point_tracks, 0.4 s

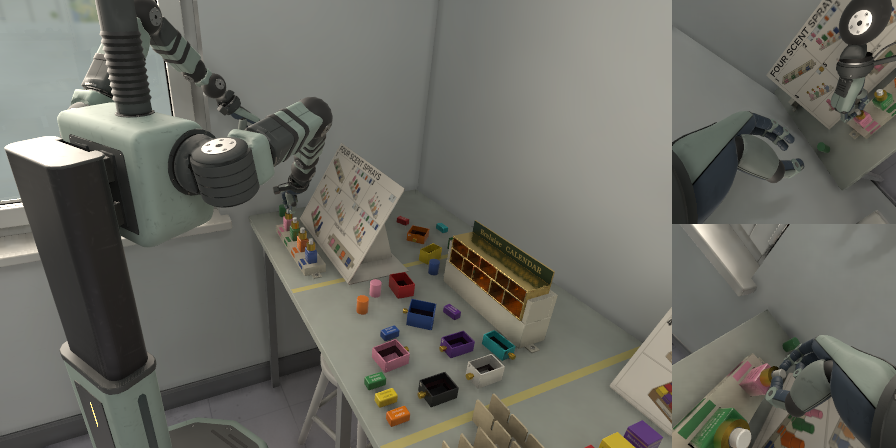R -150 -39 1429, -2 89 45, -43 -42 80, 5, tips 15 26 91, 15 49 92, 5 37 54, -8 36 48. L -266 -257 1407, -2 89 45, -91 18 -39, 22, tips 12 -22 105, 20 -57 106, 5 -57 105, -8 -33 56. Base. Camera 708, 2 -89 -46
0: (287.3, 175.6, 1.374)
1: (289.5, 212.4, 1.419)
2: (286.9, 209.3, 1.439)
3: (0.015, 0.026, 0.091)
4: (0.015, 0.049, 0.092)
5: (0.005, 0.037, 0.054)
6: (-0.008, 0.036, 0.048)
10: (248.0, 102.8, 1.352)
11: (244.0, 142.1, 1.398)
12: (257.1, 140.7, 1.415)
13: (0.012, -0.022, 0.105)
14: (0.020, -0.057, 0.106)
15: (0.005, -0.057, 0.105)
16: (-0.008, -0.033, 0.056)
base: (0.000, 0.000, 0.000)

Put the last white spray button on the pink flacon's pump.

0: (287.6, 172.2, 1.368)
1: (290.3, 209.6, 1.410)
2: (286.8, 205.7, 1.436)
3: (0.015, 0.022, 0.091)
4: (0.014, 0.056, 0.092)
5: (0.005, 0.036, 0.059)
6: (-0.008, 0.035, 0.052)
10: (248.0, 102.9, 1.352)
11: (244.0, 142.2, 1.398)
12: (257.1, 140.8, 1.414)
15: (0.005, -0.057, 0.106)
16: (-0.008, -0.033, 0.055)
